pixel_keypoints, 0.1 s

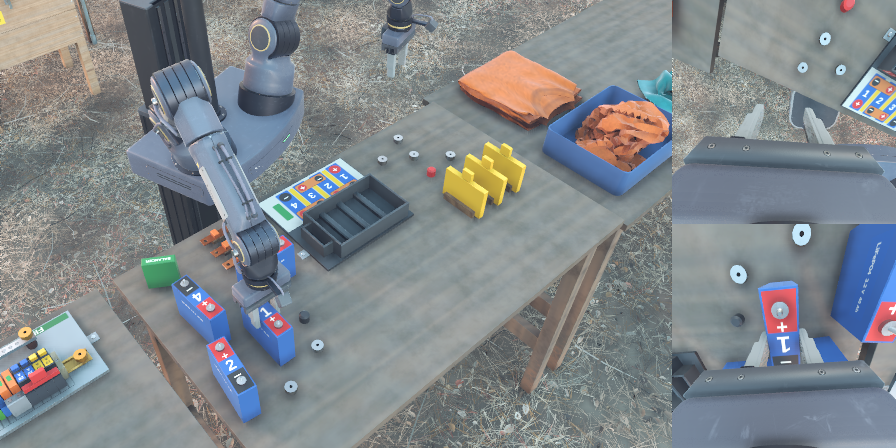R -147 190 1365, 0 69 72, -76 47 -45, 40. L 166 -432 1796, 0 69 72, -50 63 -60, 58. Base. Camera 1213, 0 -69 -72

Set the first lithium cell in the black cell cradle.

R425574493433625487425633500 L562205500 B500500500
